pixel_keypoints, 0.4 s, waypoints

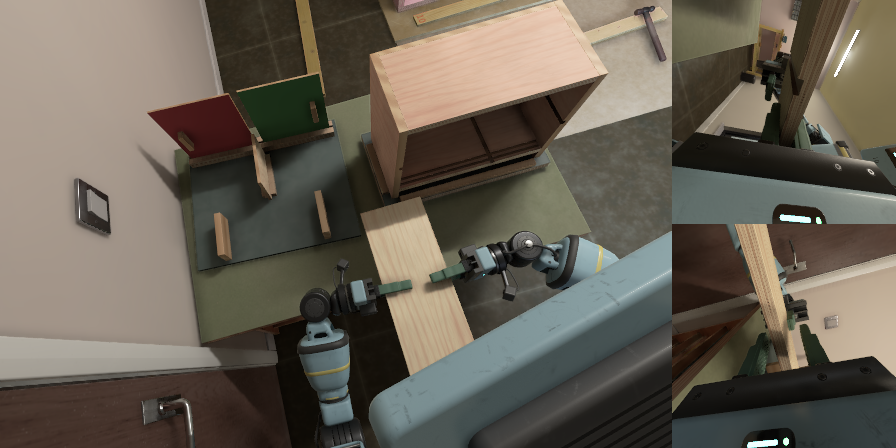R 221 125 871, -95 33 -1, -11 -33 -94, 44. L 158 140 874, 98 -21 -4, -11 -34 -94, 12. Base. Camera 1024, -9 -32 -94

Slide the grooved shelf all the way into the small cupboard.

R641559499589589500592581500 L517607500569589505568592493 B500500500
